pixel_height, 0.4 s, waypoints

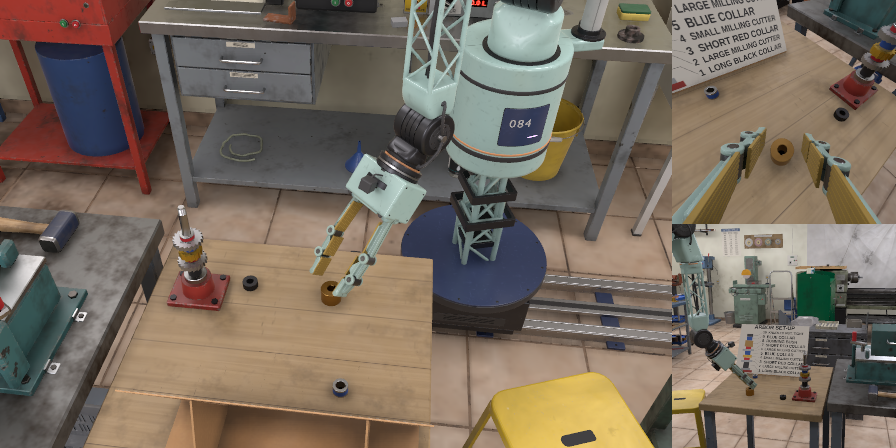R -6 926 857, -50 77 -40, -62 0 79, 62. Base. Camera 994, 0 68 74, 100 0 0

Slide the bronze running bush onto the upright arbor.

R332286033500500500500 B500500500
